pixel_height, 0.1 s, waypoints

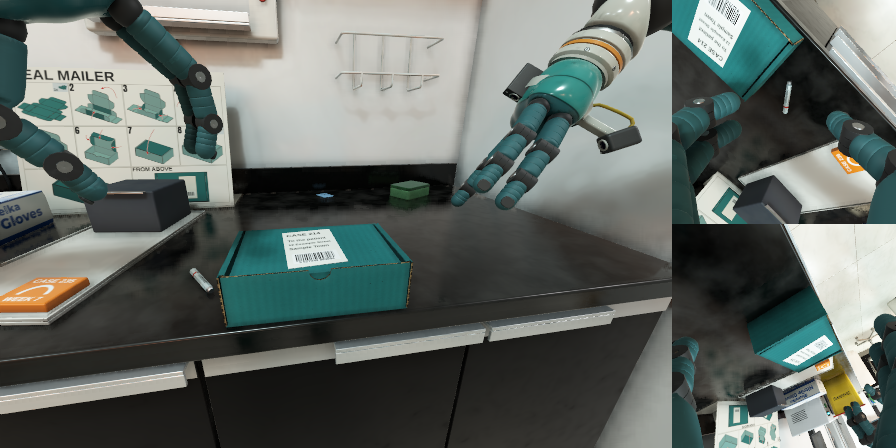R 156 70 293, -60 79 -11, -23 -30 -93, 126, tips 0 -75 146, 12 74 147, -12 74 146. L -147 23 214, 13 95 28, -64 30 -71, 65, tips 0 41 146, 12 -40 147, -12 -41 147. Base. Head -3 20. Camera 182, 0 34 94, 100 0 0

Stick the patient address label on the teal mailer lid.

done
